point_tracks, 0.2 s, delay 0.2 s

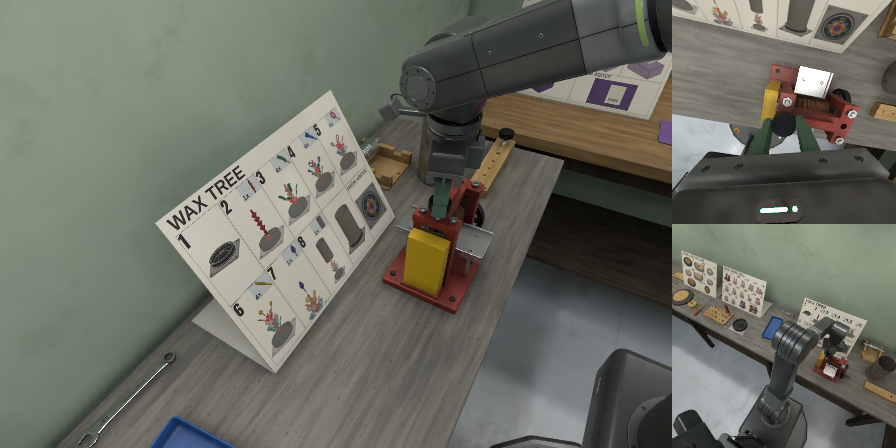R 162 -36 640, 5 72 69, 28 -68 68, 33. Camera 626, -5 -72 -69
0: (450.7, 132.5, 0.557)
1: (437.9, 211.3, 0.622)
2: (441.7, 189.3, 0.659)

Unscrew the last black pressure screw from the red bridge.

0: (451.3, 133.0, 0.557)
1: (450.6, 207.5, 0.628)
2: (429.2, 193.4, 0.653)
